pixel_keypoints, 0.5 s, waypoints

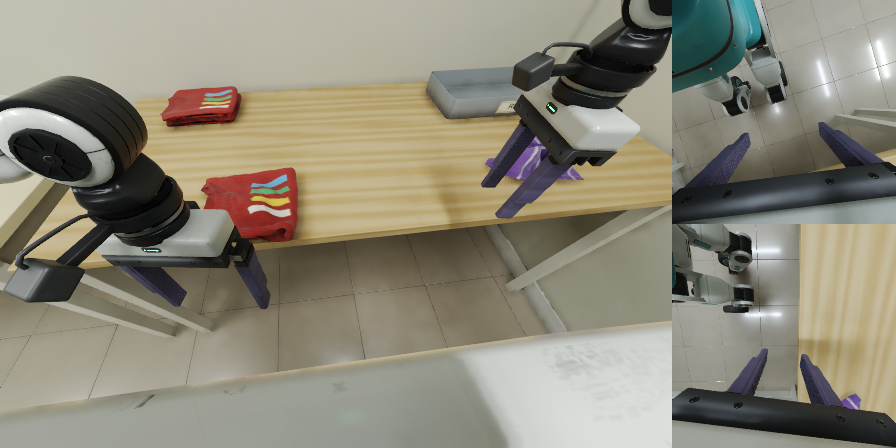R 281 -49 395, 0 58 81, 3 -81 58, 60. L -179 113 352, 2 69 72, -100 -1 4, 126. Base. Head -7 54. Camera 434, 0 -58 -81

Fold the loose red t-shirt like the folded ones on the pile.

R714362498670483498652432499 L360509534352562551430589536 B500500499 E501500
